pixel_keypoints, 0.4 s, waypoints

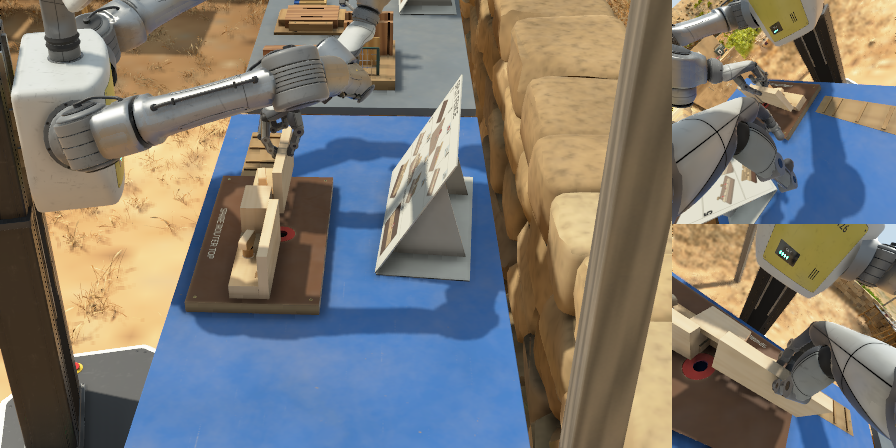R -117 -160 2071, 1 84 54, -100 -2 5, 15, tips 16 34 134, 25 65 135, 6 65 135, -11 47 60. L 22 -335 2274, 1 84 54, 55 -46 70, 19, tips 16 -25 122, 17 -76 124, 7 -47 80, -11 -44 71. Camera 1923, -1 -84 -54

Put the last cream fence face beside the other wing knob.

R443315499450390500441389499t499520493i498491497m500489495r500500500 L508218500t500500500i500500500m500500500r500500500
